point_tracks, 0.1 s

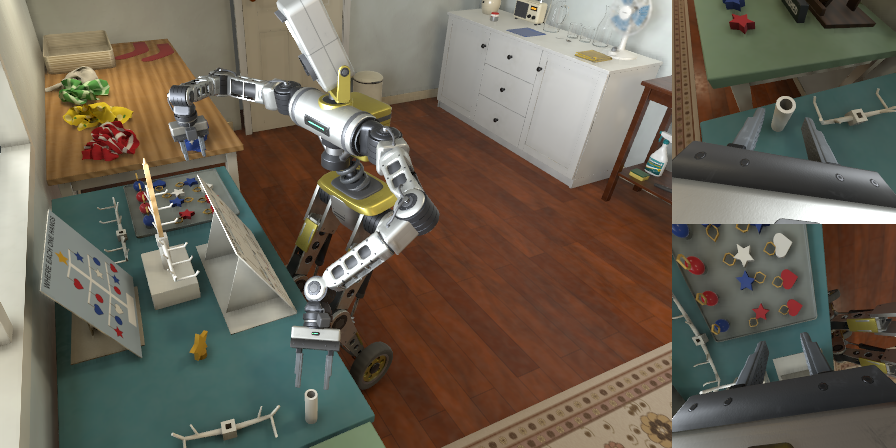R -466 -231 1645, 1 76 65, 90 -29 32, 45. L -53 356 1113, -8 95 -29, -100 -6 5, 52. Base. Camera 1026, 2 -82 -58
0: (186.5, 120.9, 1.567)
1: (184.1, 155.7, 1.635)
2: (203.7, 150.8, 1.656)
10: (315.9, 327.6, 1.148)
11: (295.2, 380.8, 1.115)
12: (327.4, 383.4, 1.111)
base: (0.000, 0.000, 0.000)

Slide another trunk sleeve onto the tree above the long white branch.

10: (315.2, 338.1, 1.141)
11: (294.2, 391.9, 1.108)
12: (326.6, 394.6, 1.104)
